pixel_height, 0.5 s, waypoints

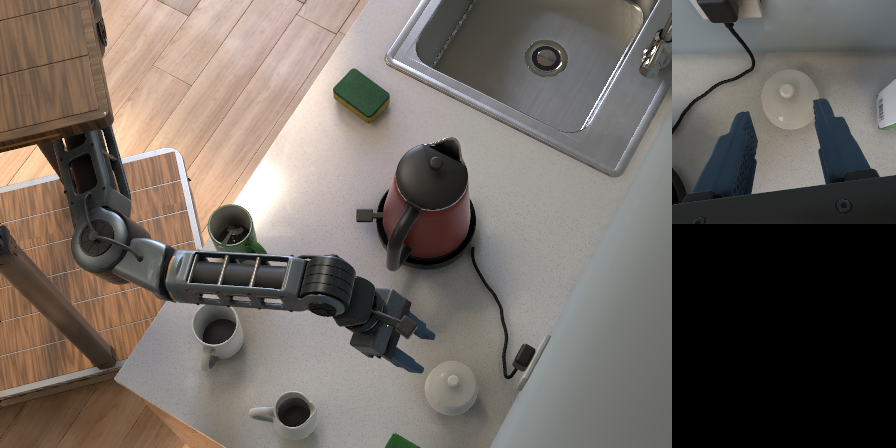R 80 1579 405, 60 76 -23, -34 -1 -94, 46. Camera 1777, -3 93 36, 100 3 0

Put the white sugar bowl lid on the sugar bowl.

done
